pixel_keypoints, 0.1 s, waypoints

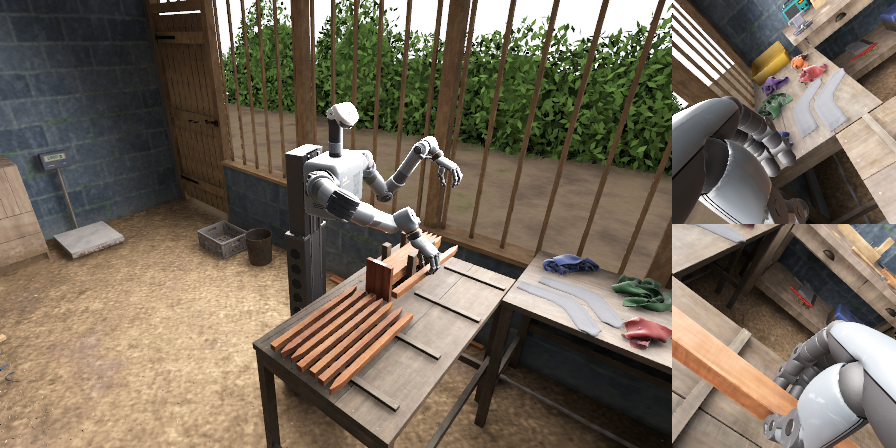R 361 175 1519, 0 90 44, 76 28 -59, 19, tips 17 30 123, 25 66 124, 6 65 123, -14 65 120. L 552 -193 1867, 15 93 32, -77 -9 63, 32, tips 17 -23 123, 26 -71 125, 6 -71 124, -15 -72 121. Base. Camera 1815, 0 -90 -44

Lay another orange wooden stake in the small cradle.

R595511529590548524595551530t504531487i498480492m500492497r501494498 L610403500605439503617440498t500500500i500500500m500500500r500500500 B500500500
